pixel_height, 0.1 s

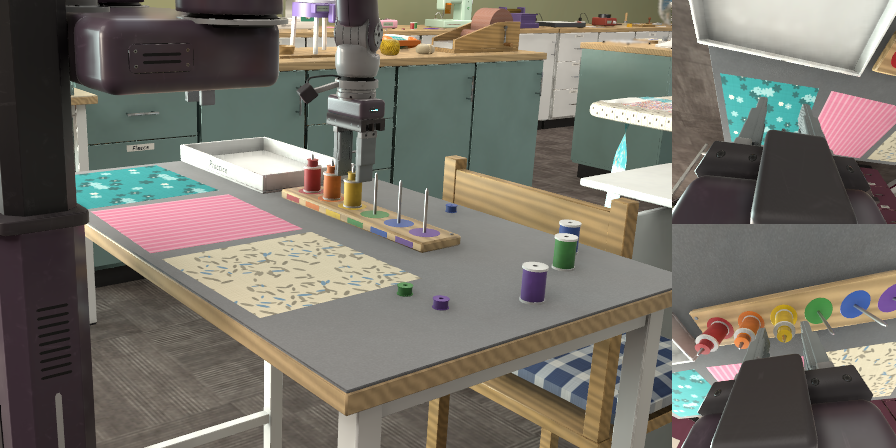R 38 303 1376, 0 100 0, 59 0 -81, 46. L -251 219 1610, 0 100 0, 59 0 -80, 46. Base. Camera 378, 1 28 96, 100 -3 0

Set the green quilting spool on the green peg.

R353165085 L199096159500500500500 B500500500
